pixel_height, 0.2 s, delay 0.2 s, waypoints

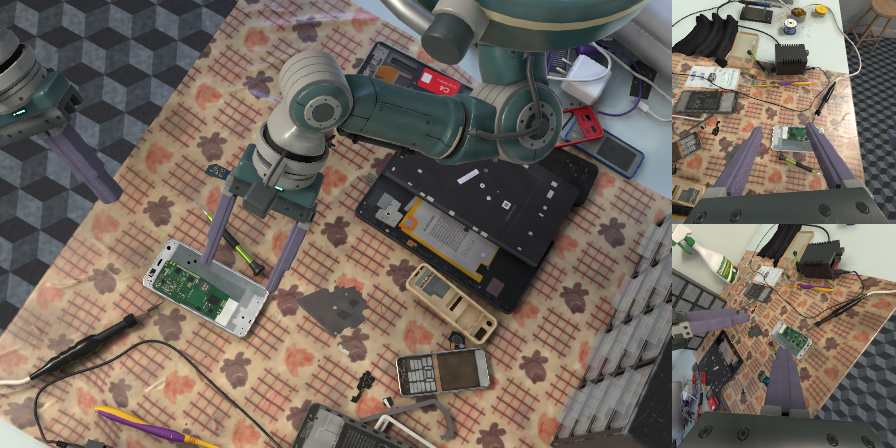R -194 882 308, 51 72 -48, -84 54 -8, 0. L -48 891 229, -31 80 -51, -93 -13 35, 63. Camera 1056, 5 95 30, 100 -6 0

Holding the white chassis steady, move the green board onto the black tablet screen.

R112219148511525475501 L207269141493494494500
